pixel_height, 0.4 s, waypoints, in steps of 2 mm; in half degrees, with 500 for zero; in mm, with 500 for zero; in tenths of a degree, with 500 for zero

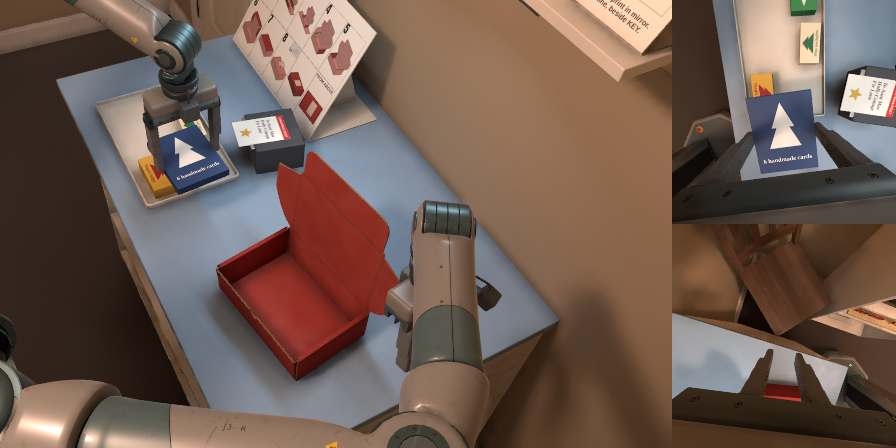R 202 937 506, 2 99 -16, -77 -8 -63, 39. L -212 1009 970, -1 100 0, 83 0 56, 110. Base. Camera 1900, 7 78 62, 100 -8 0

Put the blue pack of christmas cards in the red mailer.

R415353482 L236207447499492499494 B500500500
